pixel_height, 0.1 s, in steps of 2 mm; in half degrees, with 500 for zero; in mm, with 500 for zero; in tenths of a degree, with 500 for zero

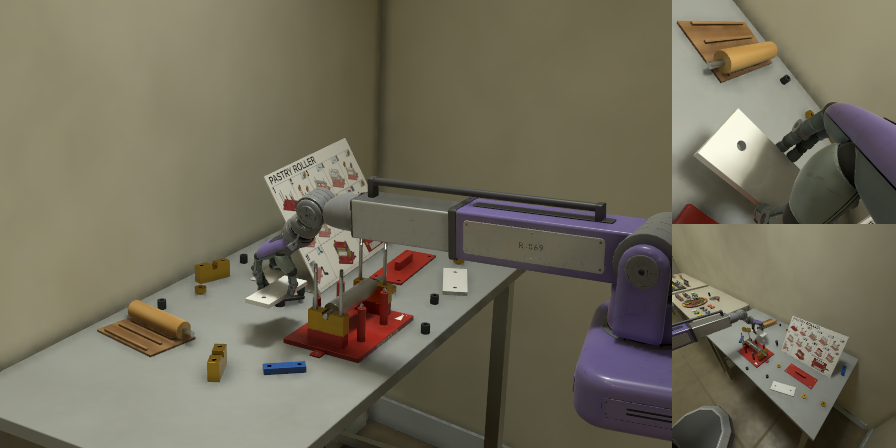R -115 833 2026, 9 98 15, -87 0 50, 52, tips 15 12 122, 24 79 123, 6 79 123, -8 29 70, -16 30 60. Base. Camera 1800, 0 32 95, 100 -1 0

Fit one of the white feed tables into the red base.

R291264506500500500485t502524495i499486499m499486497r500499497l501500500 B500500500
